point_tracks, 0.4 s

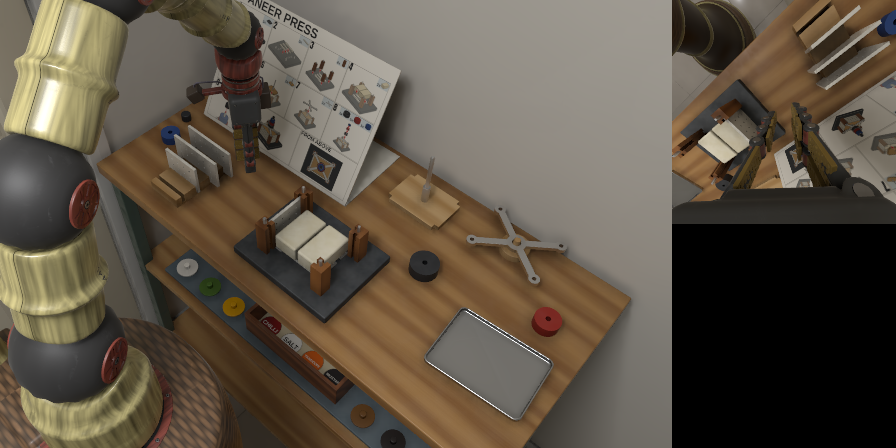R -166 -127 1298, -3 63 77, -22 -76 61, 24. Base. Camera 1081, 3 -62 -78
0: (242.9, 108.2, 1.205)
1: (249.4, 164.4, 1.284)
2: (246.1, 148.2, 1.311)
base: (0.000, 0.000, 0.000)

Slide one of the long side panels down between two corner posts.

0: (220.1, 86.9, 1.237)
1: (221.2, 142.4, 1.317)
2: (230.5, 127.7, 1.344)
